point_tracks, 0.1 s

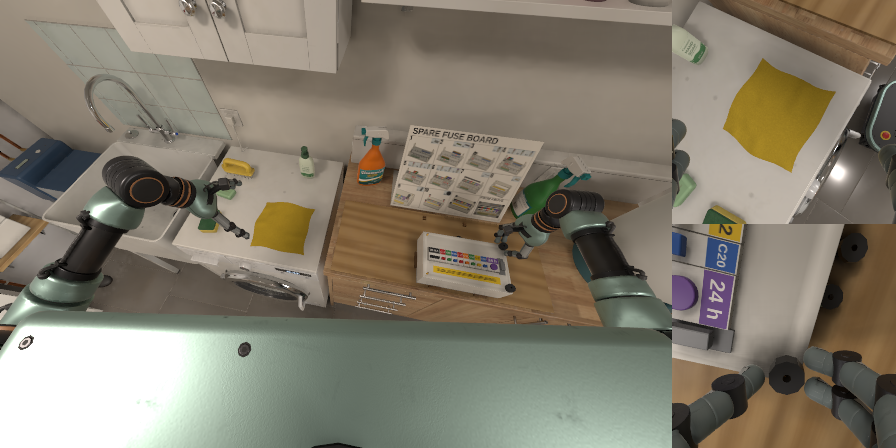R 542 70 718, 0 48 88, -9 -87 48, 26, tips 0 -22 145, 12 21 147, -12 22 147. L -259 -41 598, 33 13 93, 29 93 -24, 126, tips 0 75 145, 12 -74 147, -12 -74 147. Base. Camera 760, 0 -49 -87
0: (533.3, 227.4, 0.613)
1: (507.5, 251.6, 0.707)
2: (500.9, 238.3, 0.729)
3: (0.000, -0.022, 0.145)
4: (0.012, 0.021, 0.147)
5: (-0.012, 0.022, 0.147)
10: (197.3, 197.0, 0.486)
11: (243.4, 233.5, 0.581)
12: (233.0, 183.6, 0.615)
13: (0.000, 0.075, 0.145)
14: (0.012, -0.074, 0.147)
15: (-0.012, -0.074, 0.147)
base: (0.000, 0.000, 0.000)

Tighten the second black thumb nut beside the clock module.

0: (533.3, 227.4, 0.613)
1: (510.5, 250.4, 0.709)
2: (498.0, 239.5, 0.727)
5: (-0.012, 0.021, 0.147)
10: (197.3, 196.9, 0.486)
11: (243.3, 233.5, 0.581)
12: (233.0, 183.6, 0.616)
